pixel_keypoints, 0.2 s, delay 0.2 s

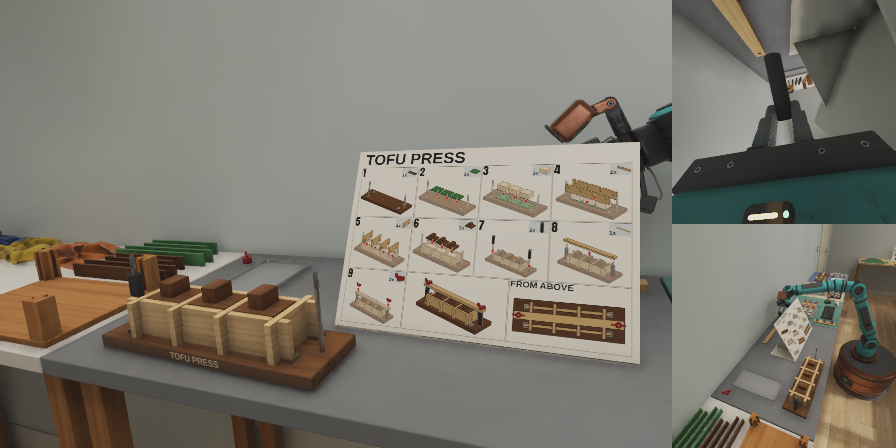R 347 -54 846, -81 40 43, -37 22 -90, 20. Base. Camera 1185, -7 -97 -22

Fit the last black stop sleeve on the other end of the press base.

R780296463704350460704351470 B500500500
